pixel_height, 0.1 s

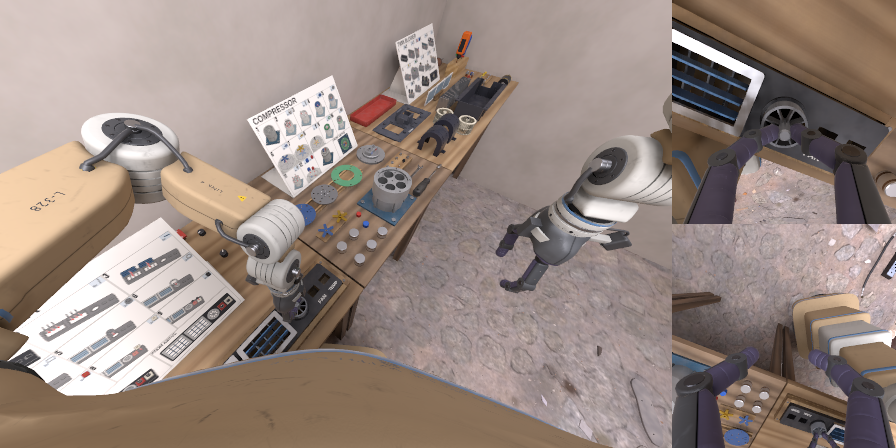R 322 396 183, 0 100 0, -28 0 -96, 50, tips 0 -34 146, 0 33 146. L -101 571 162, -1 100 1, 19 0 98, 8, tips 0 13 146, 0 -12 146. Base. Camera 646, 0 81 58, 100 0 0

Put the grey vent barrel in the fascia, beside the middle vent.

R504265250500500500501t500500500i500500500 L295305065500500500492t500493498i500510496 B500500500
